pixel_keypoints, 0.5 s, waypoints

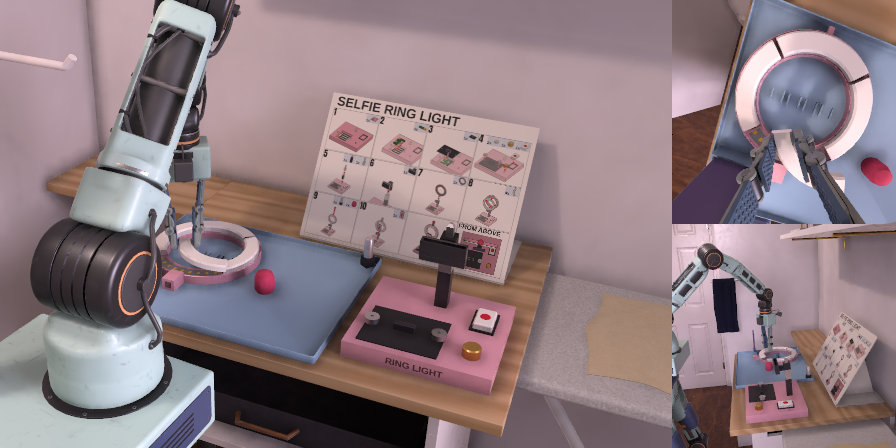R -276 21 1431, -5 89 45, 97 -6 24, 27. Base. Camera 754, 5 -89 -45

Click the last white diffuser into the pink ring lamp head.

R325434499322526499332521499 B500500500
